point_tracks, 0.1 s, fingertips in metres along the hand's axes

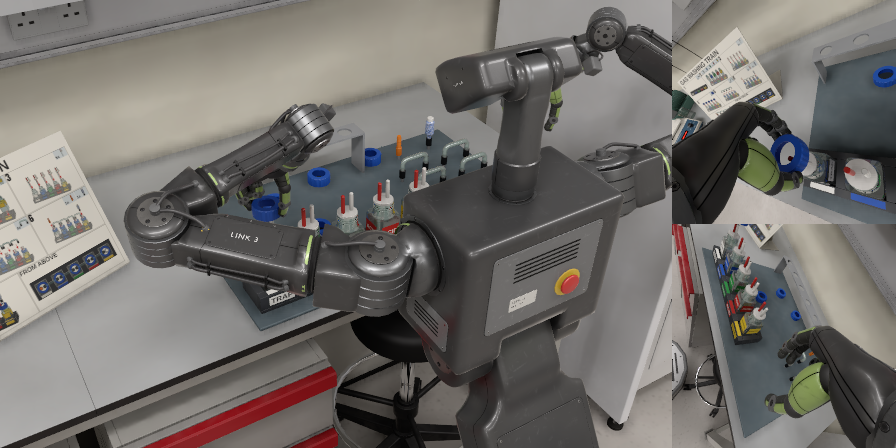R 379 -198 1507, 1 79 61, -97 -15 21, 52, tips 15 13 125, 24 80 125, 6 80 126, -10 40 65, -21 39 59. L -130 -35 1414, 1 79 62, 90 26 -35, 47, tips 15 -12 124, 23 -74 126, 6 -75 125, -10 -42 56, -22 -42 51. Base. Camera 1038, -2 -80 -60
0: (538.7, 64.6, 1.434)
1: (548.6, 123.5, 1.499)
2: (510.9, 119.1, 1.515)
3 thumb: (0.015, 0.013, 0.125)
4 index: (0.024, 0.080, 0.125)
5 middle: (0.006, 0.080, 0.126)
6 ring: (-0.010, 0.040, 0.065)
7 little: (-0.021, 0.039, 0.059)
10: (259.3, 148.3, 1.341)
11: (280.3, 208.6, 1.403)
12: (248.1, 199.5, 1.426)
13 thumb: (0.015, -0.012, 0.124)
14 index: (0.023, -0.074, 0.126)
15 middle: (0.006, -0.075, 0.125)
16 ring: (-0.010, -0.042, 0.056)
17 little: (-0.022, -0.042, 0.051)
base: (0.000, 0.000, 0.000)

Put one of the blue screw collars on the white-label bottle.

0: (538.8, 64.4, 1.434)
1: (548.7, 123.3, 1.499)
2: (510.9, 118.9, 1.514)
7 little: (-0.022, 0.040, 0.059)
10: (259.9, 151.0, 1.339)
11: (277.7, 210.4, 1.403)
12: (251.9, 204.0, 1.420)
13 thumb: (0.016, -0.028, 0.123)
14 index: (0.023, -0.066, 0.125)
15 middle: (0.006, -0.066, 0.123)
16 ring: (-0.010, -0.043, 0.056)
